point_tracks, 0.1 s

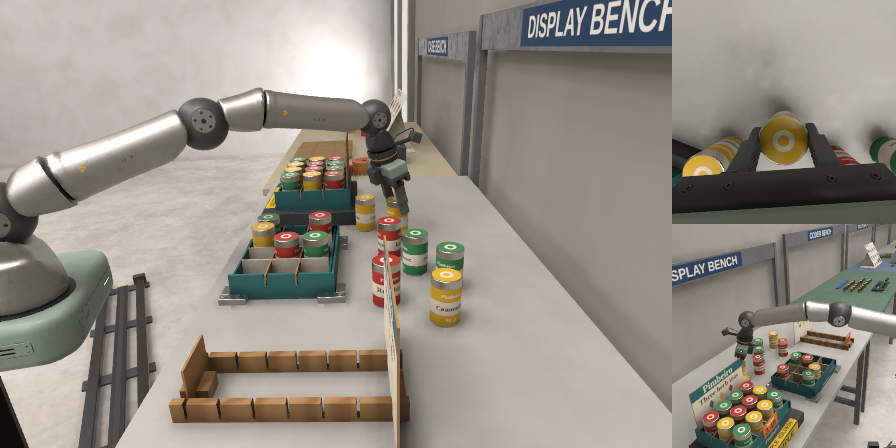R 149 -46 1087, 30 84 45, 40 32 -86, 51. Base. Camera 449, -5 -93 -36
0: (384.1, 159.1, 1.033)
1: (389.0, 200.1, 1.117)
2: (404.3, 208.3, 1.056)
base: (0.000, 0.000, 0.000)

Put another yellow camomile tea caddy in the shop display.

0: (372.8, 146.7, 1.019)
1: (380.8, 189.6, 1.098)
2: (392.6, 196.3, 1.045)
